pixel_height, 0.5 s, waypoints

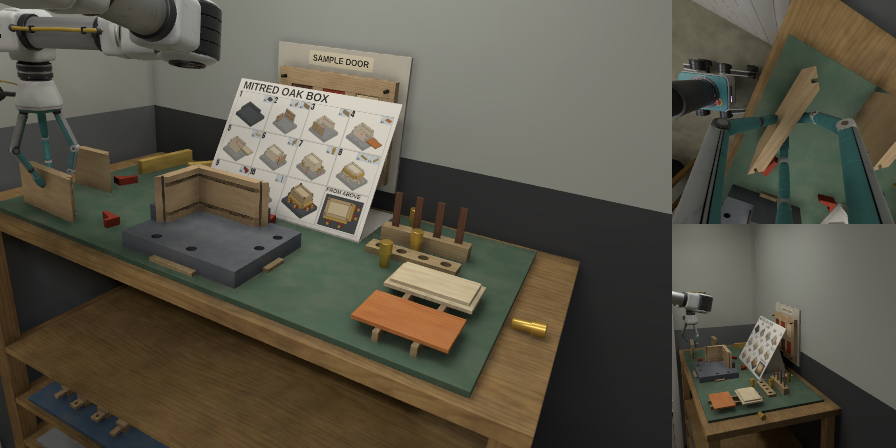R -561 376 1022, 0 100 0, 53 0 85, 26, tips 0 -16 199, 17 11 199, -18 11 199. Base. Camera 456, 3 39 92, 100 -8 0

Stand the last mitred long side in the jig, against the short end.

R051157131500500500485t500511497i496491498m503491498 B500500500
